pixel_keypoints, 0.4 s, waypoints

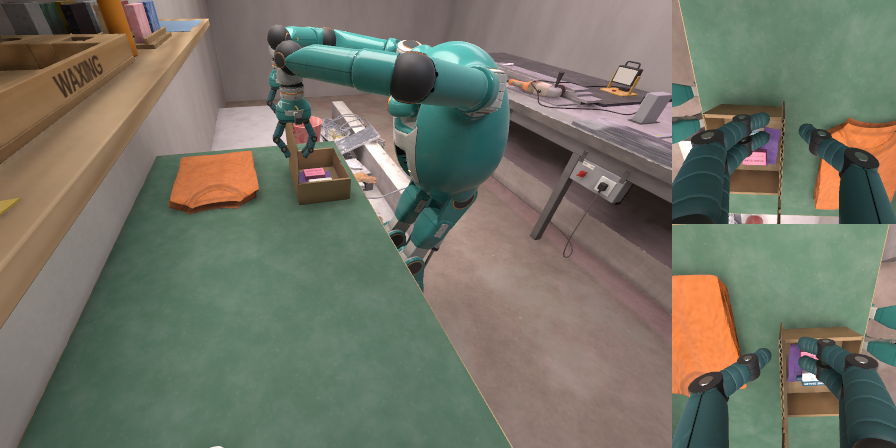R -183 -397 1110, -2 79 61, 97 -14 20, 28, tips 0 -22 144, 12 23 145, -12 23 145. L -111 -204 867, -1 79 61, -97 13 -19, 31, tips 0 25 146, 12 -23 147, -12 -24 146. Base. Camera 585, 1 -79 -62

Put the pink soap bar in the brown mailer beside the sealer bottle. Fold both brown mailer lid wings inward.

R446281500441336499457334501t500501502i500498501m500498501 L457326501453392502468389500t500498500i500502500m500502500 B500500500
